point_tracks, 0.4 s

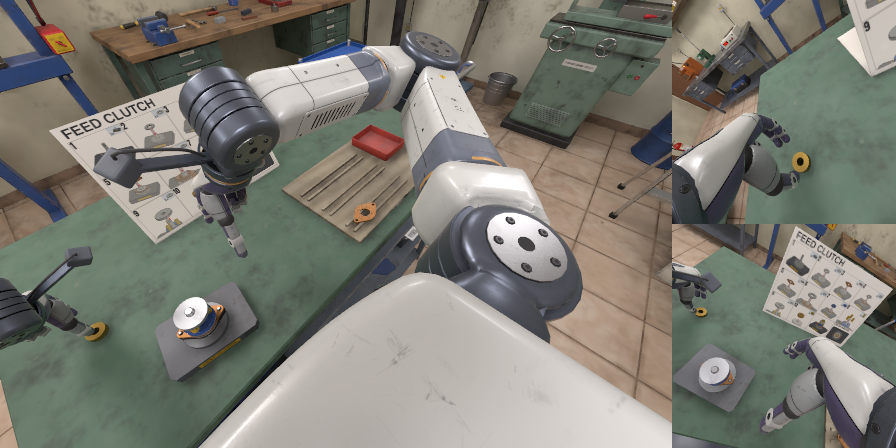R -183 12 422, -1 80 61, -65 -46 60, 96, tips 15 -12 123, 23 106 124, 6 106 125, -10 40 66, -21 39 60. L -486 185 474, 0 63 78, 91 33 -26, 46, tips 15 -17 124, 24 -77 125, 6 -78 126, -10 -40 66, -21 -39 59. Base. Camera 549, 0 -62 -78
0: (202.8, 162.4, 0.349)
1: (239.8, 248.8, 0.387)
2: (212.3, 214.8, 0.457)
3: (0.015, -0.012, 0.123)
4: (0.023, 0.106, 0.124)
5: (0.006, 0.106, 0.125)
6: (-0.010, 0.040, 0.066)
7: (-0.021, 0.039, 0.060)
10: (10.2, 296.6, 0.381)
11: (85.7, 330.1, 0.466)
12: (63.1, 315.0, 0.483)
13: (0.015, -0.017, 0.124)
14: (0.024, -0.077, 0.125)
15: (0.006, -0.078, 0.126)
16: (-0.010, -0.040, 0.066)
17: (-0.021, -0.039, 0.059)
base: (0.000, 0.000, 0.000)

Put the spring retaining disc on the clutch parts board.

0: (176.5, 200.8, 0.308)
1: (226.8, 286.5, 0.360)
2: (198.8, 239.7, 0.424)
5: (0.005, 0.106, 0.125)
10: (10.4, 296.9, 0.381)
11: (85.9, 330.3, 0.466)
12: (63.2, 315.1, 0.483)
16: (-0.010, -0.040, 0.065)
17: (-0.022, -0.040, 0.059)
